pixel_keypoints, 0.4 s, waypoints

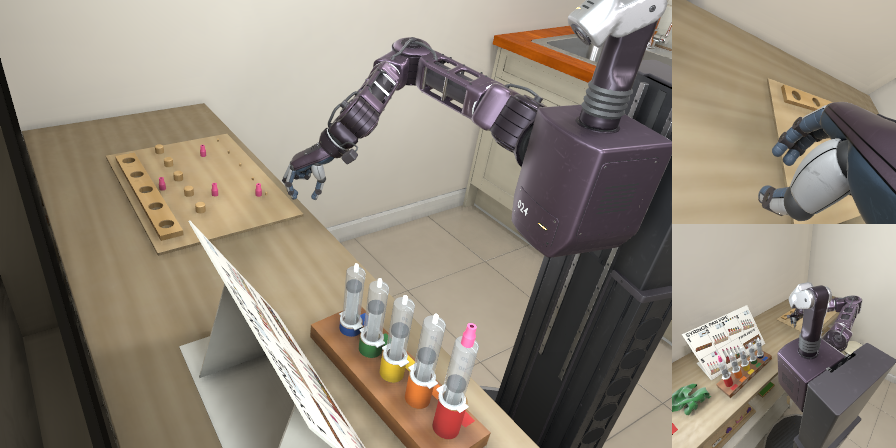R -66 -63 1168, -7 83 55, -99 -11 4, 28, tips 13 19 104, 20 60 105, 5 60 105, -9 34 55, -18 33 49. Base. Camera 765, 6 -82 -56

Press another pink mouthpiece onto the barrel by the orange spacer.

R443360605452437593433426606t500499500i500500500m500501500r500500500l501500499 B500500500
